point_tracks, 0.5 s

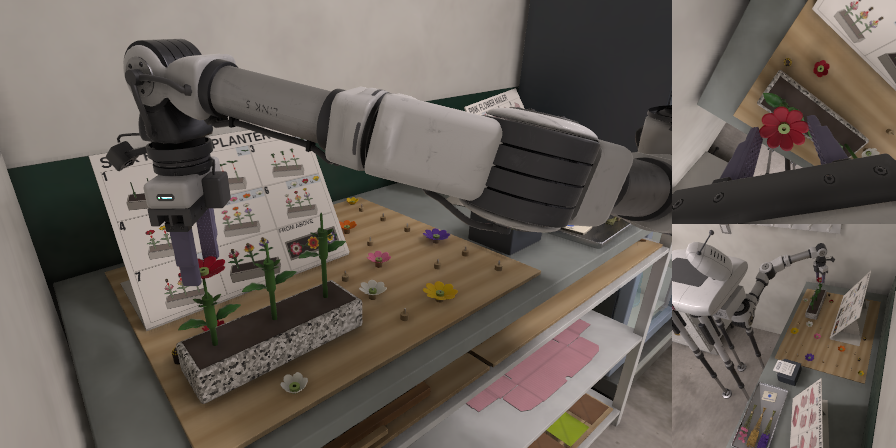R -169 47 543, 4 92 40, 7 -40 91, 57. Base. Camera 443, -4 -92 -40
0: (183.1, 168.2, 0.495)
1: (188.5, 276.9, 0.508)
2: (210.1, 247.1, 0.578)
base: (0.000, 0.000, 0.000)

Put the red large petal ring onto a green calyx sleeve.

0: (184.0, 176.7, 0.499)
1: (189.7, 283.9, 0.513)
2: (210.4, 254.1, 0.581)
